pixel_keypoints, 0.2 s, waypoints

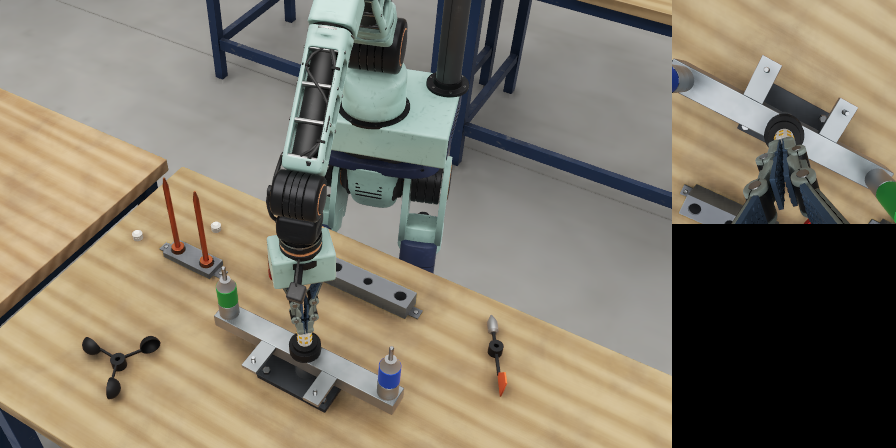R -52 159 1289, 0 71 70, -98 15 -15, 1. Base. Camera 1173, 0 -71 -71

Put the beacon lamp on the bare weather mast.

R465575502476645502460648501 B500500500
